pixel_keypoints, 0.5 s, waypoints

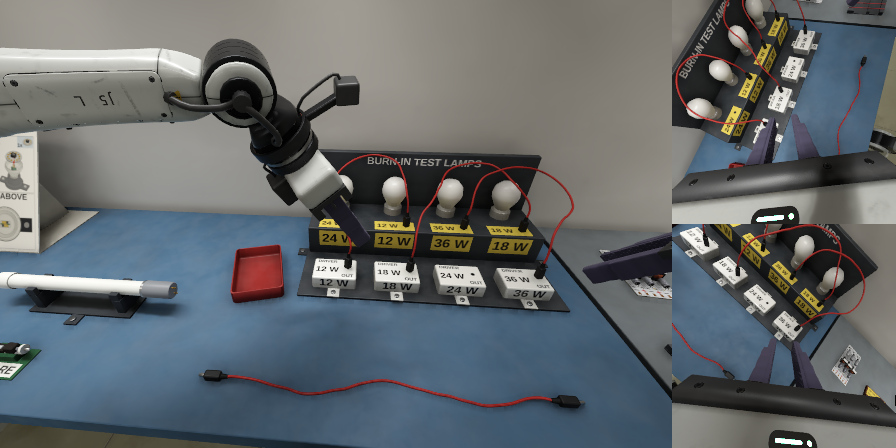R 378 60 425, -8 35 93, 86 -45 24, 29. L 28 8 464, 45 53 72, 41 60 -69, 29. Base. Camera 453, 0 -84 -55

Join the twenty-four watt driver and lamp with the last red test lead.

R857491457766588427778550448 L456436448485550447478516454 B500500500
